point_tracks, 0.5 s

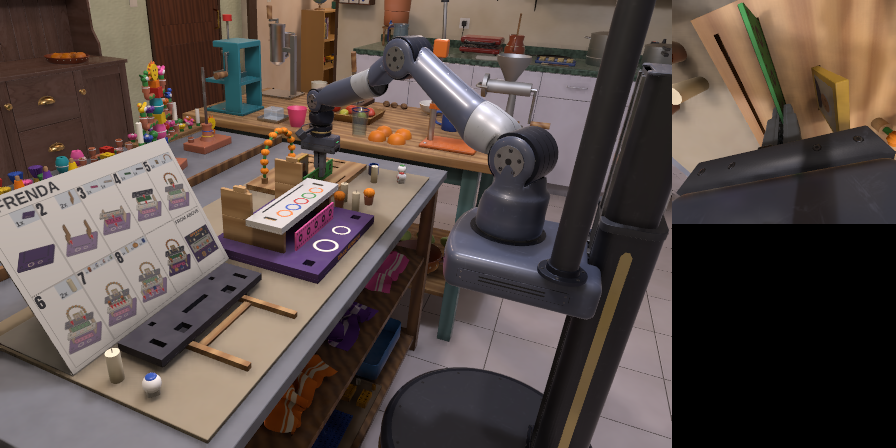R -50 -160 1552, -4 90 44, -91 -21 36, 3. Base. Camera 595, 4 -90 -44
0: (319.8, 133.5, 1.500)
1: (322.2, 172.0, 1.548)
2: (315.4, 170.7, 1.557)
base: (0.000, 0.000, 0.000)

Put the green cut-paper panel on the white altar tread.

0: (325.1, 107.8, 1.432)
1: (326.0, 148.8, 1.481)
2: (319.9, 147.6, 1.488)
